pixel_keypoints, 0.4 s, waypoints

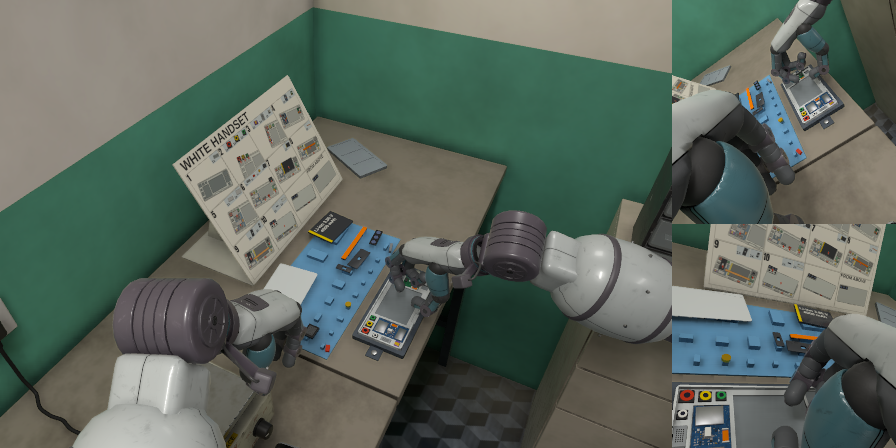R 132 135 989, -24 76 61, -57 -61 55, 11, tips 24 36 133, 26 81 135, 9 54 92. L -85 197 734, 0 75 66, -45 59 -67, 30, tips 21 -33 153, 30 -83 155, 6 -83 154. Base. Camera 786, 0 -75 -66

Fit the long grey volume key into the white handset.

R603508557569579549564557555t500500500i500500500m500500500 L430629501t500500500i500500500m500500500 B500500500
